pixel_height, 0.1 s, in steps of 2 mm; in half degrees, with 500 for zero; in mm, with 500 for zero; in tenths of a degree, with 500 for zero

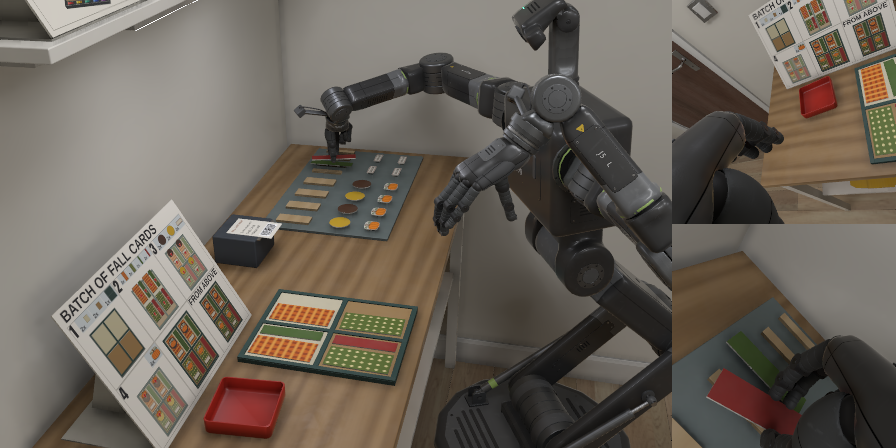R -31 855 2048, 0 100 2, 2 -2 100, 23, tips 15 25 124, 24 63 125, 6 64 125, -10 42 56, -22 42 51. L 206 558 1062, 0 100 0, 99 0 17, 96, tips 15 12 123, 21 -106 124, 4 -106 125, -13 -107 122, -28 -104 102. Base. Camera 1725, -1 47 88, 100 3 0

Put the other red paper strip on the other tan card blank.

R331160439499487500485t502513497i499494498m500495498r500500500l500500500 L475217584500500500500
